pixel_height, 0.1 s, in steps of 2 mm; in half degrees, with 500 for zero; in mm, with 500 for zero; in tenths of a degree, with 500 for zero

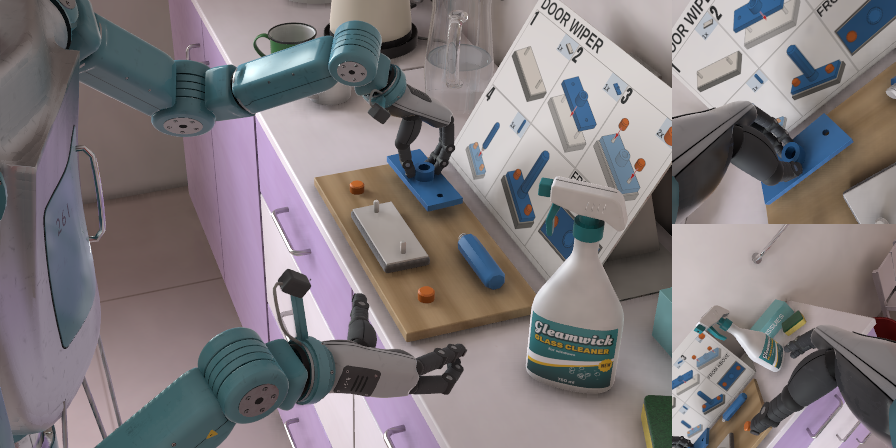R 62 754 927, 34 21 92, 86 33 -39, 96, tips 15 -12 123, 21 106 124, 4 106 125. L 117 848 1422, 0 100 0, -93 0 -37, 20, tips 15 -24 124, 21 -62 125, 4 -56 125. Base. Camera 1710, -1 55 83, 100 2 0

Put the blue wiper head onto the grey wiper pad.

R406329478 L419153448500502500485t502485496i499511497m501503499
